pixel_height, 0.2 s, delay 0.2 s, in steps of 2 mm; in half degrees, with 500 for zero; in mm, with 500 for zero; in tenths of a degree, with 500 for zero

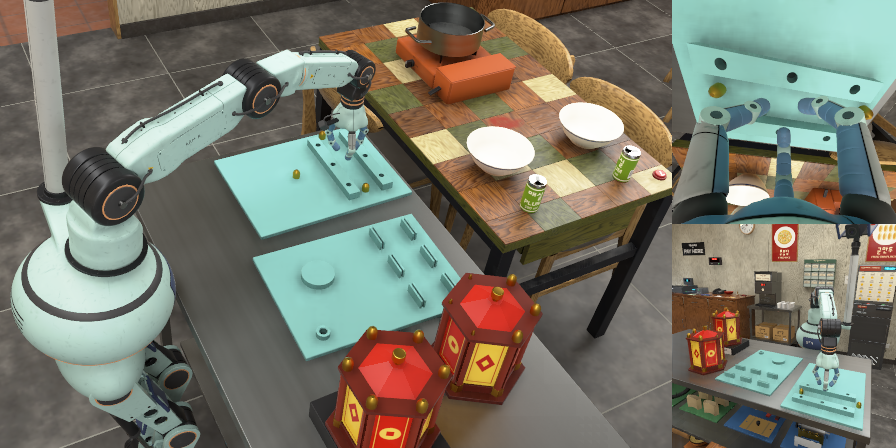R 131 1287 1639, 0 100 1, -15 -1 99, 38, tips 0 -27 146, 23 13 146, -24 13 146. Base. Camera 2186, 5 69 72, 100 -8 0

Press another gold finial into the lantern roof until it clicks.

R346148449500500500501t500500500i500500500m500500500 B499560500
